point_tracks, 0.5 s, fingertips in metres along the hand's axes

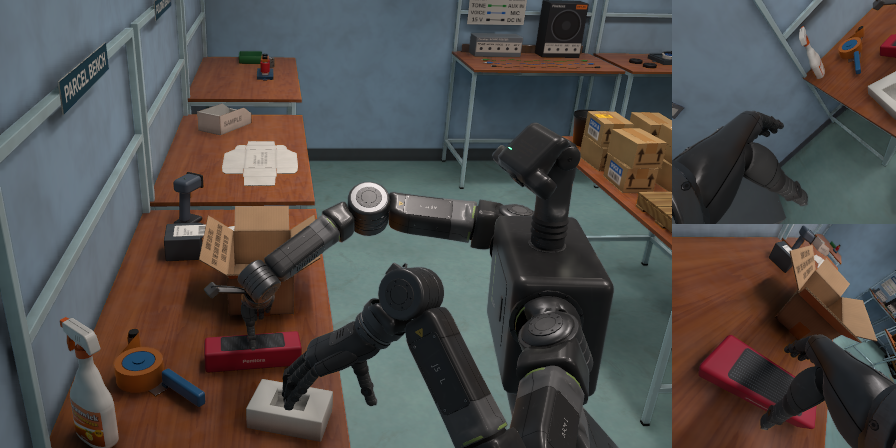R -202 254 1616, -3 90 43, -16 -43 89, 96, tips 15 -12 123, 21 106 124, 4 106 125, -13 107 122, -28 104 102. L -7 256 1015, -3 91 42, 100 6 -7, 96, tips 15 12 123, 21 -106 124, 4 -106 125, -13 -107 122, -28 -104 102. Base. Camera 1012, 3 -90 -42
0: (249.2, 286.1, 1.565)
1: (251.7, 343.8, 1.565)
2: (249.0, 316.1, 1.668)
3 thumb: (0.015, -0.012, 0.123)
4 index: (0.021, 0.106, 0.124)
5 middle: (0.004, 0.106, 0.125)
6 ring: (-0.013, 0.107, 0.122)
7 little: (-0.028, 0.104, 0.102)
10: (332.7, 327.0, 0.964)
11: (369.4, 397.4, 1.011)
12: (292.2, 391.3, 1.018)
13 thumb: (0.015, 0.012, 0.123)
14 index: (0.021, -0.106, 0.124)
15 middle: (0.004, -0.106, 0.125)
16 ring: (-0.013, -0.107, 0.122)
17 little: (-0.028, -0.104, 0.102)
base: (0.000, 0.000, 0.000)

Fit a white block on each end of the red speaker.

0: (249.7, 301.0, 1.585)
1: (251.8, 358.0, 1.585)
2: (249.2, 330.0, 1.688)
10: (332.3, 327.0, 0.964)
11: (369.0, 397.5, 1.011)
12: (291.8, 391.4, 1.019)
